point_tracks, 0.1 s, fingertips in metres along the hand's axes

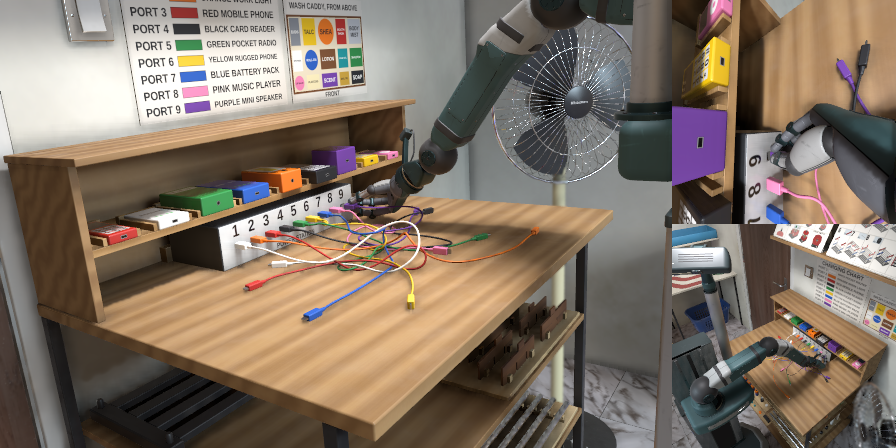R 43 -46 1326, -95 18 27, 33 57 76, 0, tips 16 38 124, 24 51 125, 6 56 125. Base. Camera 1117, -8 -96 -25
0: (407.2, 191.9, 1.293)
1: (353.1, 199.6, 1.318)
2: (355.8, 205.0, 1.333)
3 thumb: (0.016, 0.038, 0.124)
4 index: (0.024, 0.051, 0.125)
5 middle: (0.006, 0.056, 0.125)
base: (0.000, 0.000, 0.000)

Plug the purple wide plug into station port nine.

0: (405.9, 191.5, 1.294)
1: (351.9, 199.2, 1.319)
2: (354.6, 204.5, 1.335)
3 thumb: (0.015, 0.048, 0.120)
4 index: (0.024, 0.050, 0.124)
5 middle: (0.006, 0.048, 0.121)
